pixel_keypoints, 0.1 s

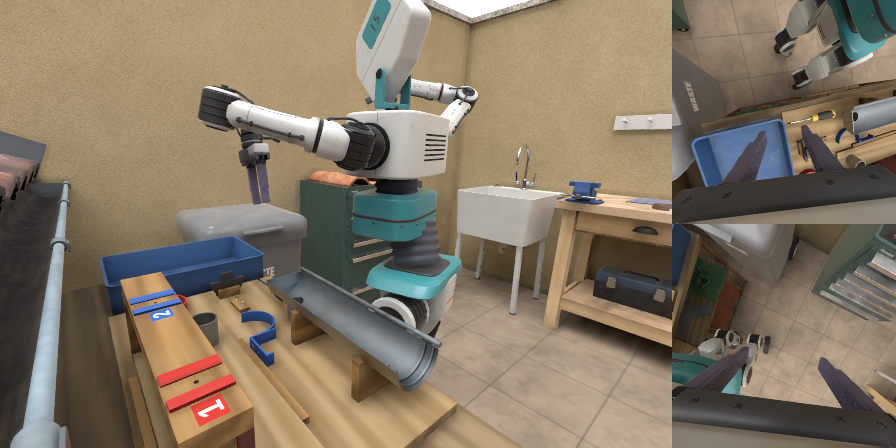R 207 -311 1358, -2 97 24, 57 -18 80, 128. L -240 -77 1044, 13 99 7, 57 -2 -82, 64. Base. Camera 438, 1 -97 -24

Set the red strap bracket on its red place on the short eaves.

R550342500540387500556387500 L407422471420477478407481452 B500500500
